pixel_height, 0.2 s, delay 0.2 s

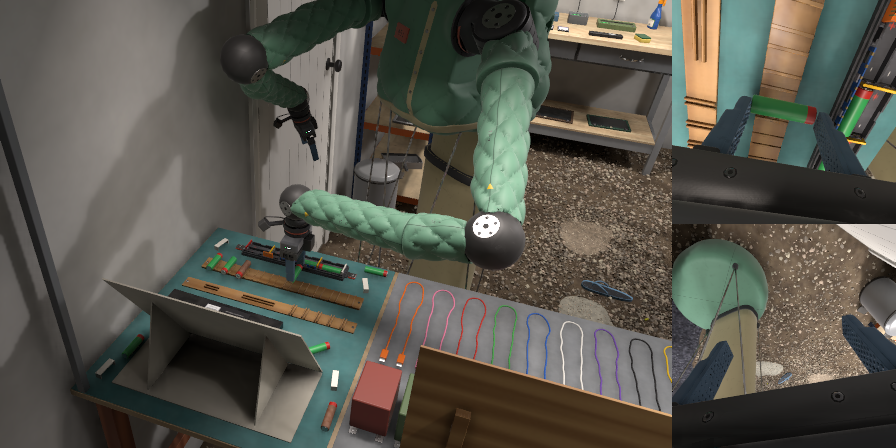R -41 917 1802, 24 96 15, -37 -6 93, 110. L -53 944 1157, 0 100 0, 31 0 95, 64. Base. Camera 1004, 3 57 82, 100 -6 0

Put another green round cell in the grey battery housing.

R309148086 L289254069499429500490 B500500500
